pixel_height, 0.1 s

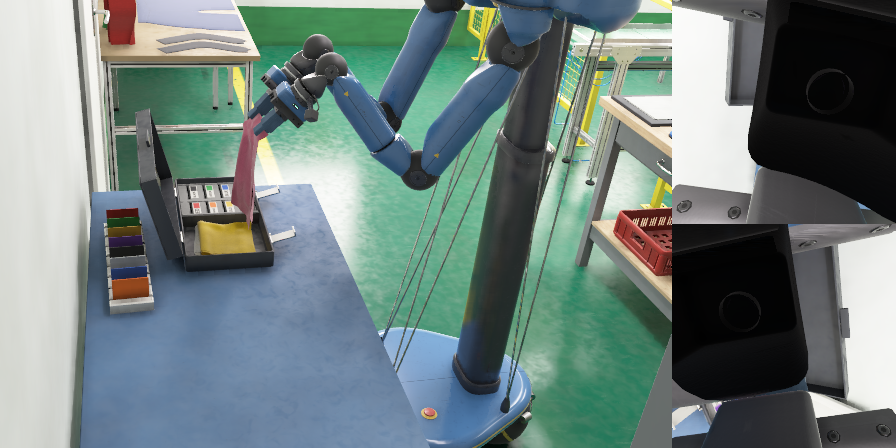R -141 759 1827, -65 70 -28, -69 -71 -16, 2. L -119 760 1734, -70 70 -10, 69 71 16, 2. Base. Camera 1102, 4 50 87, 100 -8 0

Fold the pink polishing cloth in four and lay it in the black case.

R254114343500500500498 L260130343500500500498 B500500500
